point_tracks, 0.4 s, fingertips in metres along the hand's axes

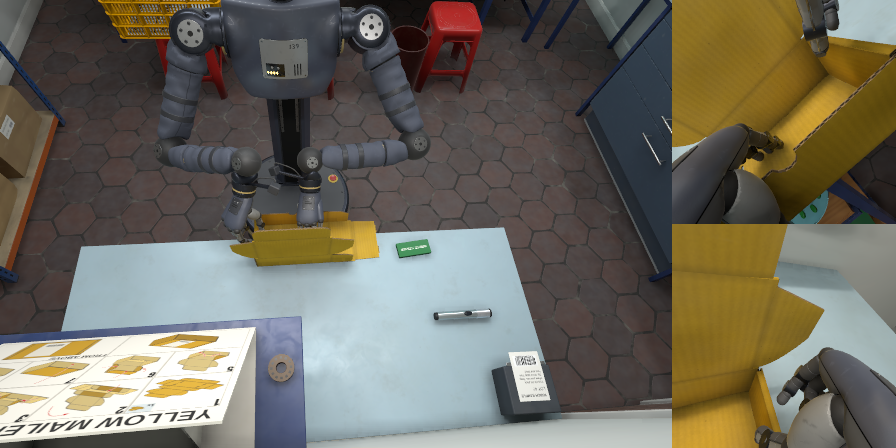R -232 34 1078, 19 54 82, -58 74 -35, 20, tips 24 18 123, 16 62 124, 6 44 65, -10 42 58, -22 41 53. L -92 17 1180, -1 55 84, 4 -84 55, 96, tips 15 13 123, 21 -106 124, 4 -111 125, -13 -107 122, -28 -104 102. Base. Camera 1071, 6 -45 -89
0: (233.9, 210.7, 0.980)
1: (256.1, 230.0, 1.085)
2: (246.8, 240.6, 1.071)
3 thumb: (0.024, 0.018, 0.123)
4 index: (0.016, 0.062, 0.124)
5 middle: (0.006, 0.044, 0.065)
6 ring: (-0.010, 0.042, 0.058)
7 little: (-0.022, 0.041, 0.053)
10: (302.5, 205.6, 1.080)
11: (306.3, 213.1, 1.212)
12: (303.3, 245.3, 1.148)
13 thumb: (0.015, 0.013, 0.123)
14 index: (0.021, -0.106, 0.124)
15 middle: (0.004, -0.111, 0.125)
16 ring: (-0.013, -0.107, 0.122)
17 little: (-0.028, -0.104, 0.102)
base: (0.000, 0.000, 0.000)

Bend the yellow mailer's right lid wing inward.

0: (219.8, 207.2, 0.956)
1: (245.3, 224.3, 1.064)
2: (237.5, 239.9, 1.042)
3 thumb: (0.016, 0.016, 0.124)
4 index: (0.015, 0.079, 0.125)
5 middle: (0.006, 0.043, 0.074)
6 ring: (-0.010, 0.041, 0.063)
7 little: (-0.022, 0.040, 0.058)
10: (303.1, 209.0, 1.086)
11: (307.0, 214.2, 1.219)
12: (304.0, 247.0, 1.159)
15 middle: (0.005, -0.108, 0.126)
